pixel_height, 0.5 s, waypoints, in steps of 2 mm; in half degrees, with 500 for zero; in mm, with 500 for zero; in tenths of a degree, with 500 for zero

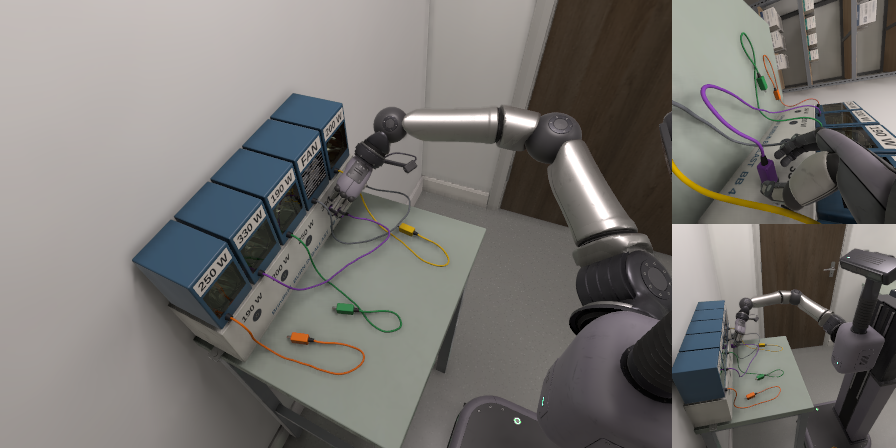R -74 641 580, -49 86 10, -44 -14 -89, 29, tips 12 19 104, 20 60 105, 6 60 105, -8 34 54. Base. Camera 1579, -10 77 63, 99 13 0

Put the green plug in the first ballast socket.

R343196488499505498500t501500500i500499500m500500500r500500501 B500500500
